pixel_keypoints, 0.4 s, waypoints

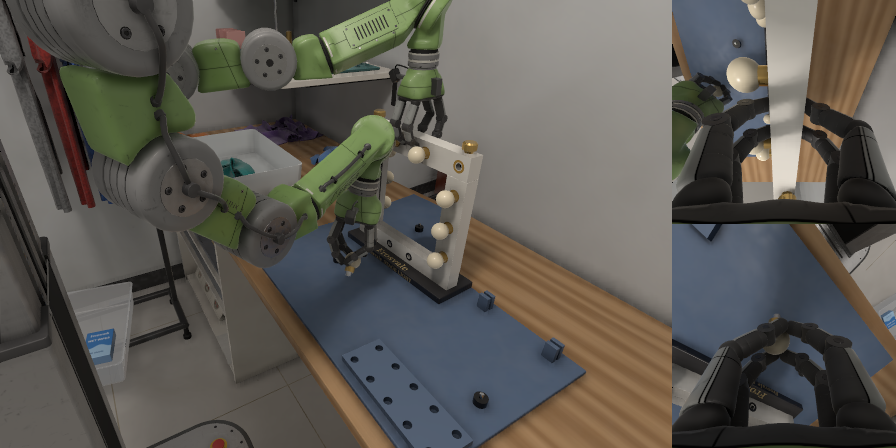R 27 68 888, -16 89 42, -96 -25 15, 0, tips 23 -2 143, 18 9 146, -18 2 144, -18 -13 147. L 173 -180 896, 2 86 51, 83 -30 47, 26, tips 19 23 144, 18 -19 144, -18 -19 144, -18 23 145. Base. Camera 1391, 2 -87 -50

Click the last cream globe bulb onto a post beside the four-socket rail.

R531449449533526473521527463t495493503i500500499m500506502r500506498 L583300510583382505572386513t500461477i500549464m500549466r500447463 B500500500
